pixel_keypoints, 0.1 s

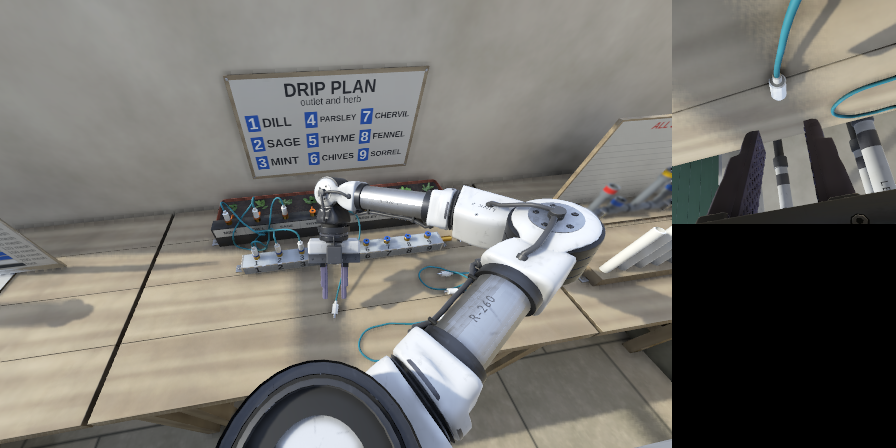R -3 155 559, 1 99 10, 100 -1 2, 30. Base. Head -9 46. Camera 576, 0 -69 -72

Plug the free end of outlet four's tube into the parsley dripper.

R499528517487605512509606510 B500500500
